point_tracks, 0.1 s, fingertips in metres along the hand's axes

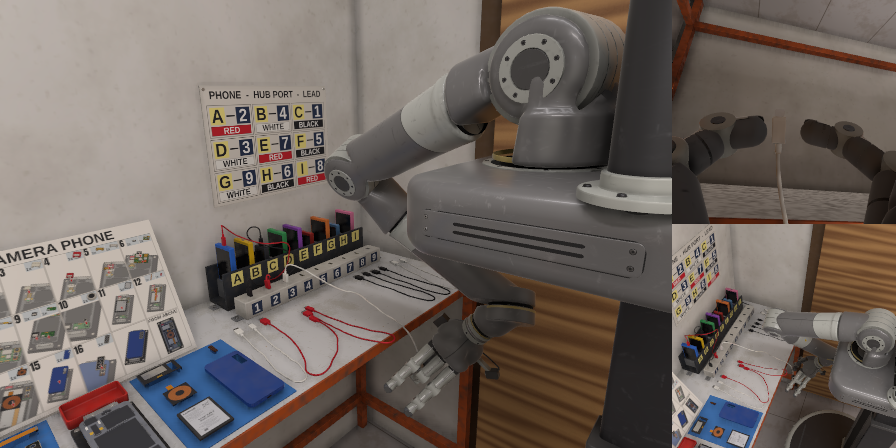R 196 333 956, -50 63 60, -57 28 -77, 27, tips 0 -26 157, 30 122 159, 0 24 160, -30 123 158. Base. Camera 1267, -4 -96 -27
0: (454.3, 343.4, 0.884)
1: (423.7, 361.8, 0.974)
2: (415.4, 372.9, 0.938)
3 thumb: (0.000, -0.026, 0.157)
4 index: (0.030, 0.122, 0.159)
5 middle: (0.000, 0.024, 0.160)
6 ring: (-0.030, 0.123, 0.158)
base: (0.000, 0.000, 0.000)

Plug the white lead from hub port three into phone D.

0: (449.4, 344.1, 0.887)
1: (420.5, 361.8, 0.979)
2: (411.4, 372.9, 0.944)
3 thumb: (0.000, -0.026, 0.158)
4 index: (0.030, 0.125, 0.156)
6 ring: (-0.030, 0.125, 0.157)
